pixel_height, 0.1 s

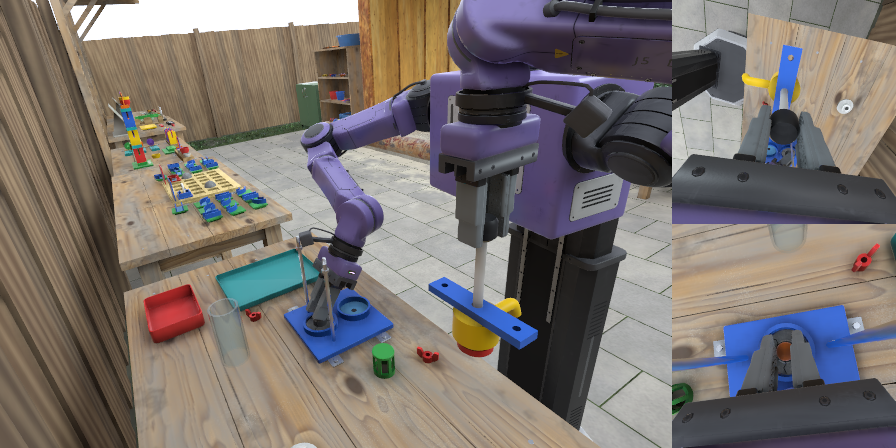R -84 474 638, -49 82 -28, -50 0 87, 19. L 150 199 396, 0 100 0, -87 0 -50, 31. Base. Camera 525, -4 41 91, 100 10 0

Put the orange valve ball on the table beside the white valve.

R316306059500500500481 L482227326500500500469 B500500500
